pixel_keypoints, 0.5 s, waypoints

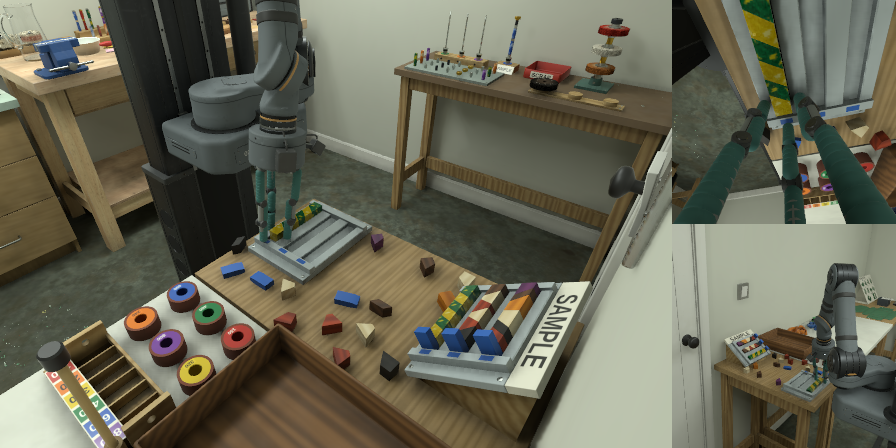R -121 11 817, -10 89 45, 98 16 -10, 38. Base. Camera 531, -1 -80 -59

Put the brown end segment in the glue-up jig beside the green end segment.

R441408485421492487453501486 B500500500
